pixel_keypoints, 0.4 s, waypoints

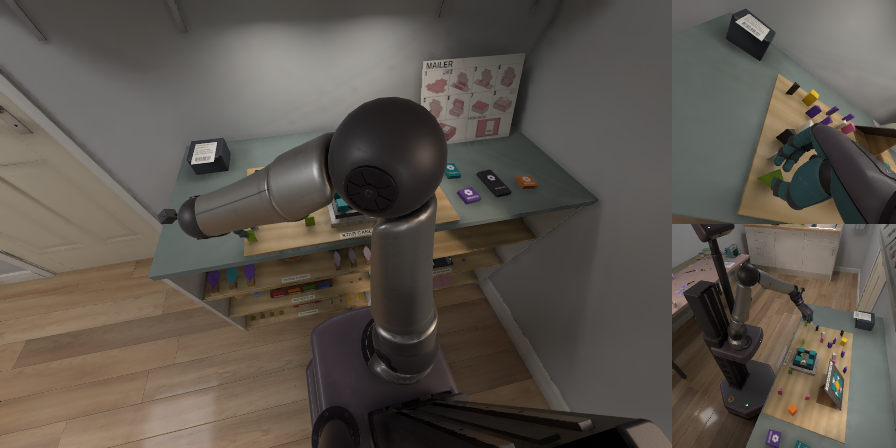R -249 16 643, -1 58 81, 3 -81 58, 14, tips 15 32 124, 24 61 126, 6 61 125, -10 40 66, -21 39 59. Base. Head -12 54. Camera 1418, 0 -58 -81

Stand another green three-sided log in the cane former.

R397468511411513516413505503t500505500i500491500m500492500r500500500l501500500 B500500500
